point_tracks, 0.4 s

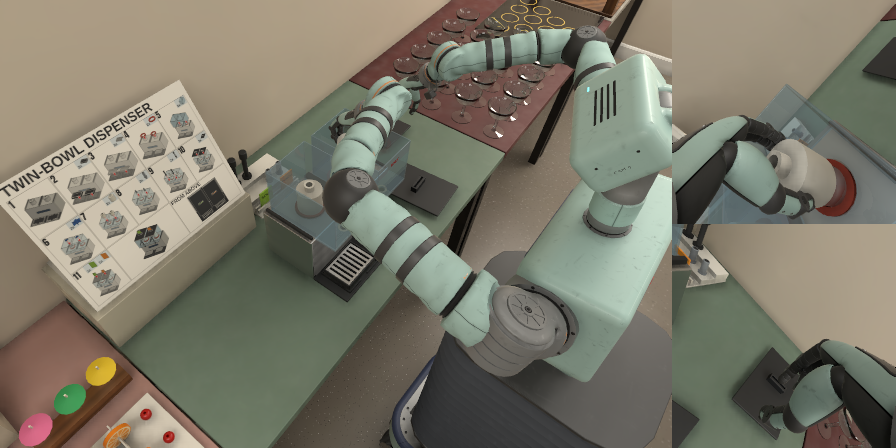R 190 -320 1309, 0 62 78, -79 -48 38, 19, tips 13 18 104, 12 61 105, 6 37 62. L 34 -190 1123, -1 63 78, 79 48 -38, 54, tips 12 -6 104, 20 -73 106, 6 -73 105. Base. Camera 1807, 1 -62 -78
0: (409.4, 68.7, 1.215)
1: (409.9, 109.6, 1.302)
2: (398.0, 104.1, 1.317)
3: (0.013, 0.018, 0.104)
4: (0.012, 0.061, 0.105)
5: (0.006, 0.037, 0.062)
10: (351.1, 100.8, 1.030)
11: (361.9, 149.3, 1.109)
12: (337.0, 136.3, 1.137)
13: (0.012, -0.006, 0.104)
14: (0.020, -0.073, 0.106)
15: (0.006, -0.073, 0.105)
base: (0.000, 0.000, 0.000)

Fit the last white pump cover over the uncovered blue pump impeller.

0: (409.4, 68.8, 1.215)
1: (409.9, 109.6, 1.302)
2: (398.0, 104.2, 1.317)
5: (0.005, 0.037, 0.062)
10: (350.8, 104.8, 1.038)
11: (358.9, 151.4, 1.120)
12: (339.2, 141.0, 1.143)
13: (0.012, -0.019, 0.104)
14: (0.019, -0.067, 0.106)
15: (0.006, -0.065, 0.104)
